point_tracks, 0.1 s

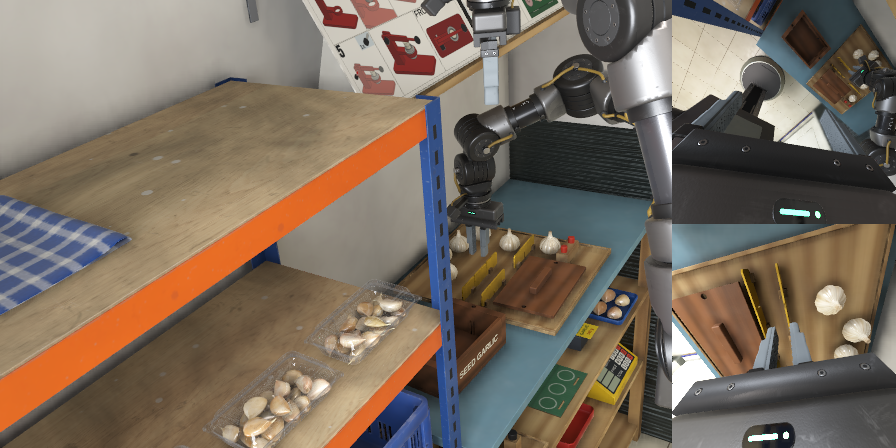R 330 59 1686, 13 88 45, -82 -16 55, 18. L 240 -217 1128, 12 88 45, 17 -47 87, 110. Base. Camera 1811, -12 -88 -45
0: (475.3, 202.0, 1.632)
1: (485.1, 249.9, 1.676)
2: (470.0, 246.9, 1.697)
10: (487.6, 4.3, 1.074)
11: (489.2, 71.1, 1.184)
12: (490.7, 96.4, 1.072)
base: (0.000, 0.000, 0.000)

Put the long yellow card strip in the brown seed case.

0: (474.3, 206.8, 1.645)
1: (483.6, 254.2, 1.690)
2: (468.8, 250.9, 1.711)
10: (487.9, 4.1, 1.074)
11: (489.4, 70.9, 1.184)
12: (490.9, 96.3, 1.072)
